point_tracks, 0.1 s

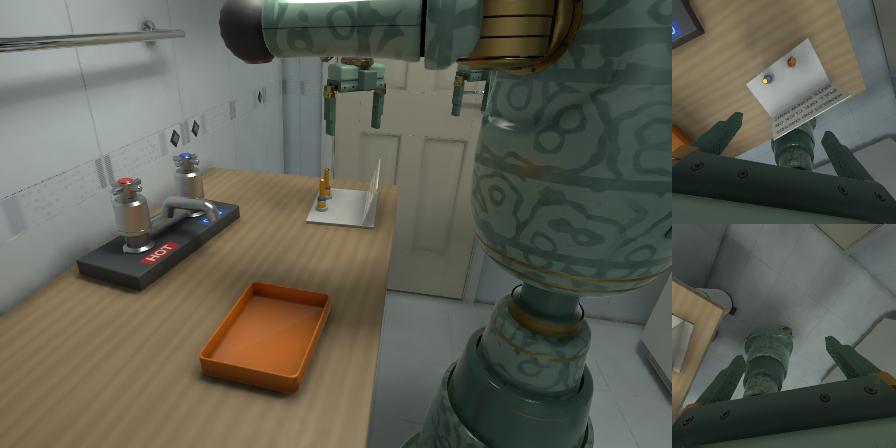R 354 -301 1073, -3 89 45, 81 -24 53, 110. L 38 -206 860, -3 89 45, 81 -24 53, 110. Base. Camera 409, 3 -89 -45
0: (479.0, 58.8, 1.019)
1: (453.8, 110.3, 1.039)
2: (485.6, 105.8, 1.108)
10: (356.2, 63.5, 0.806)
11: (376.5, 121.3, 0.895)
12: (327.5, 128.2, 0.826)
base: (0.000, 0.000, 0.000)

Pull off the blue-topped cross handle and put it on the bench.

0: (479.0, 58.8, 1.020)
1: (453.8, 110.3, 1.039)
2: (485.6, 105.8, 1.108)
10: (352.8, 63.7, 0.805)
11: (366.5, 122.6, 0.883)
12: (332.1, 127.3, 0.836)
base: (0.000, 0.000, -0.001)
